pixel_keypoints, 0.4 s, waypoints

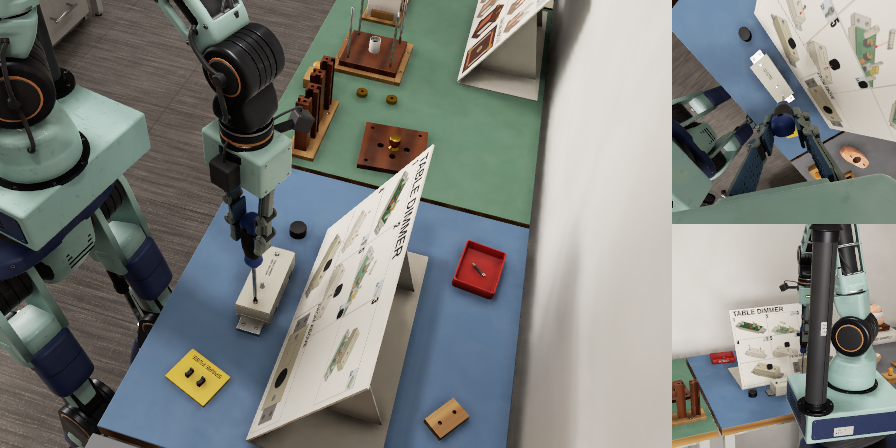R -120 12 881, -8 66 75, 80 49 -35, 31. Base. Camera 1750, 7 -65 -76

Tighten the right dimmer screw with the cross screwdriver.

R411421505413504502415520508 B500500500
